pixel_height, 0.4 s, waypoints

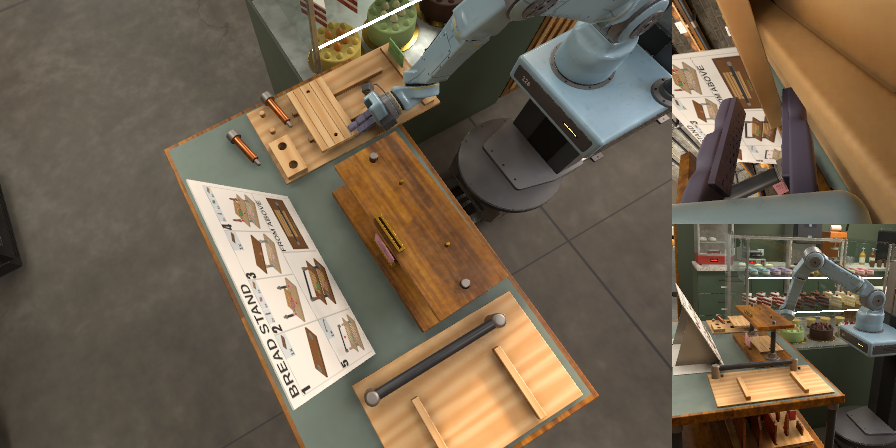R 12 830 526, -82 34 -47, 29 94 17, 27. Base. Camera 853, -5 95 32, 100 5 0

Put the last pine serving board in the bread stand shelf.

R355126044492500514500 B500500500
